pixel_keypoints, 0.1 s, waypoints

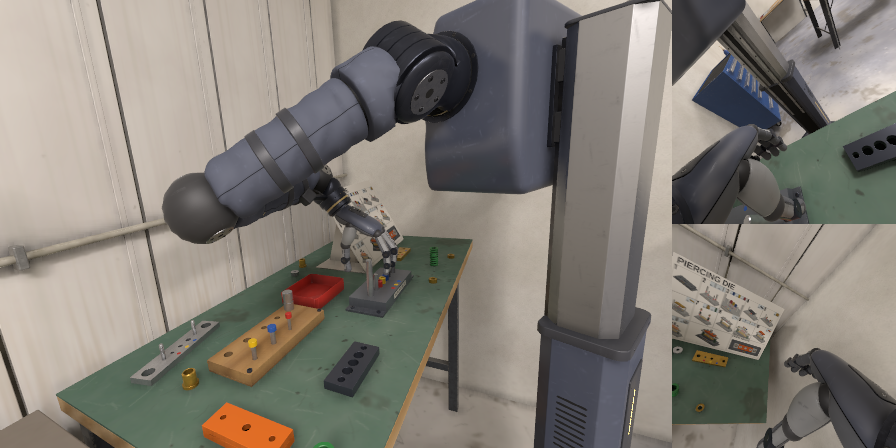R 440 -280 1097, 8 97 21, -62 -12 78, 96, tips 15 -12 123, 21 106 124, 4 106 125, -13 107 122, -28 104 102. L 67 93 687, 8 97 21, -94 1 33, 70, tips 15 -4 124, 21 -89 126, 4 -89 125, -12 -90 122, -27 -89 109. Base. Camera 1206, -8 -97 -21

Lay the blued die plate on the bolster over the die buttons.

R626323500642376500611380500 L516498386501586393542591388t500500500i500500500m500500500r500500500l499497499 B500500500
